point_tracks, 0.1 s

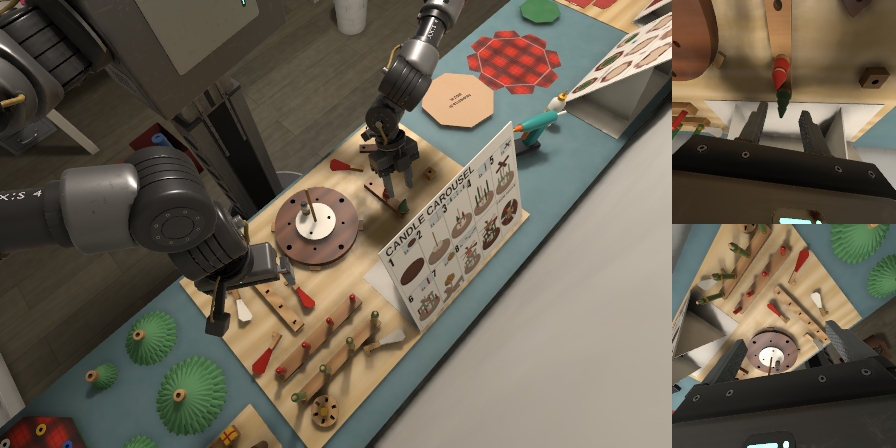R -137 105 587, 7 41 91, -98 20 -1, 110. L 164 -94 880, 27 71 66, 87 -46 14, 44. Base. Camera 877, -7 -41 -91
0: (231.1, 262.7, 0.478)
1: (292.5, 276.6, 0.588)
2: (218.0, 291.9, 0.586)
10: (391.1, 146.8, 0.801)
11: (409.3, 181.0, 0.884)
12: (388.0, 192.2, 0.875)
base: (0.000, 0.000, 0.000)

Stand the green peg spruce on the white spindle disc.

0: (231.3, 262.8, 0.478)
1: (292.6, 276.7, 0.588)
2: (218.1, 292.0, 0.586)
10: (393.0, 156.5, 0.819)
11: (410.6, 189.1, 0.902)
12: (389.8, 200.2, 0.893)
